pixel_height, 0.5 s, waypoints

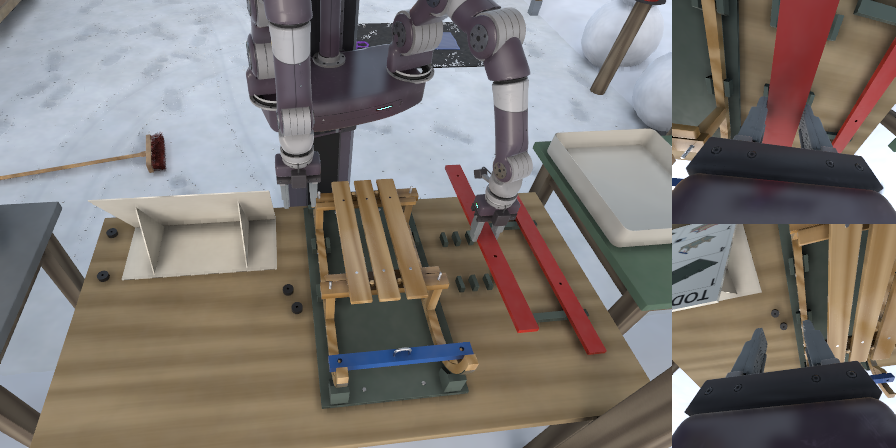R -62 712 717, 1 100 -1, 99 -1 11, 52. L 406 825 723, 1 100 -1, 99 -1 12, 44. Base. Camera 994, 2 74 67, 100 -3 0

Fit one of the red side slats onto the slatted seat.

R254191308501499501500 L439227200500500500490 B500500500
